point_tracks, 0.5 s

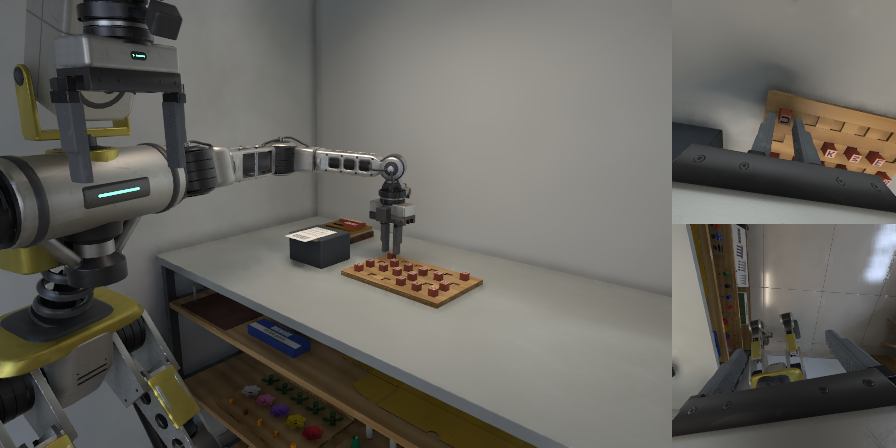R -215 -65 489, 0 97 25, -45 23 -87, 110. L 141 62 1180, 0 97 25, 71 17 -69, 25. Base. Camera 396, 0 -97 -25
0: (119.1, 41.7, 0.459)
1: (178.0, 156.0, 0.546)
2: (75.6, 169.9, 0.433)
10: (391.3, 201.4, 1.151)
11: (396.9, 249.2, 1.165)
12: (383.1, 245.5, 1.196)
base: (0.000, 0.000, 0.000)

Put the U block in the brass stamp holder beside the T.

0: (118.7, 41.5, 0.459)
1: (177.8, 155.9, 0.545)
2: (75.2, 169.8, 0.433)
10: (391.1, 204.9, 1.152)
11: (396.8, 252.5, 1.167)
12: (383.1, 248.7, 1.197)
